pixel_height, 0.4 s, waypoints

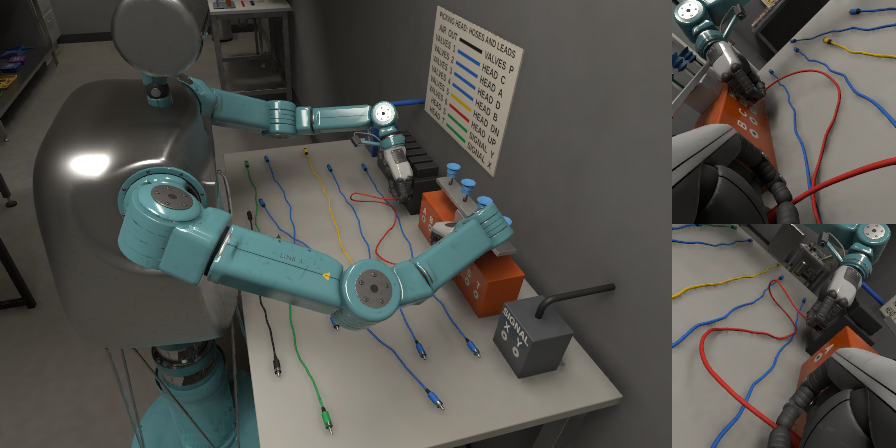R 228 679 770, -5 100 9, -17 -9 98, 0, tips 19 38 105, 19 52 108, 7 45 62. L 165 679 1012, 7 99 -8, -37 10 92, 0, tips 19 -38 106, 20 -52 108, 7 -45 62. Base. Camera 716, 0 60 80, 100 0 0

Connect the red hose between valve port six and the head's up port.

R441261037500500500500t501512494i502489492m500500500 L400199037500499499500t501488493i502511492m500500500 B500500500
